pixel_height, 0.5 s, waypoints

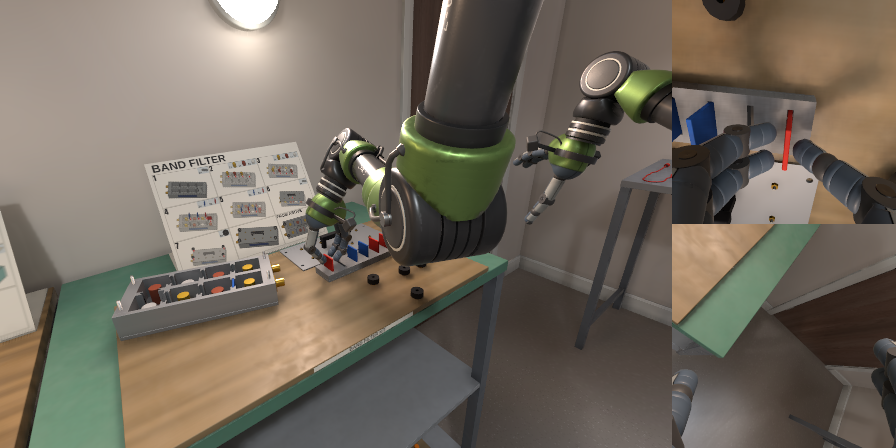R 403 218 673, -20 74 65, 20 -62 76, 126, tips 0 -75 146, 12 74 147, -12 74 147. L -37 342 643, -3 99 15, -83 7 -56, 12, tips 0 15 145, 12 -14 146, -12 -14 147. Base. Camera 404, -2 38 92, 100 6 0

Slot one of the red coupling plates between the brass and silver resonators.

R526187186i500500500m500500500 L327254062499501501488t500493500i500508500m500509500
